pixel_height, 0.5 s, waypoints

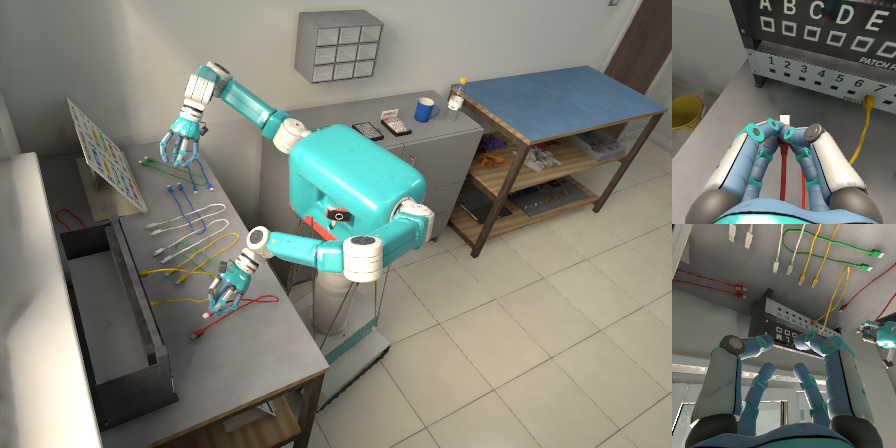R -342 842 1156, -25 82 -52, 40 -40 -82, 36, tips 0 -25 123, 25 0 123, 0 24 123, -24 0 124. L -172 1028 793, -52 60 -61, -81 -57 13, 3, tips 0 1 119, 6 0 123, 0 -15 122, -16 0 122. Base. Camera 1164, 10 66 75, 99 -14 0

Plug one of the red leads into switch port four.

R175160322i500500500m500501500r500500500 L212249339468493522497t500488491i473500478m500524484r526500483 B500500500
